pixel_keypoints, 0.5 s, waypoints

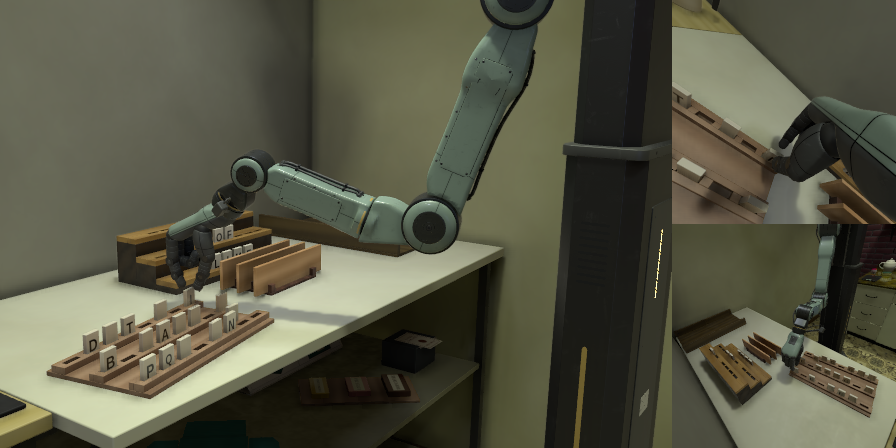R -287 111 1467, -6 97 22, -92 -14 38, 6, tips 19 38 149, 21 75 150, 8 52 90, -13 48 80. Base. Camera 477, 1 -98 -20

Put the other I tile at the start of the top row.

R354507500358597501349594499t500508500i501491500m500500500r500500500 B500500500
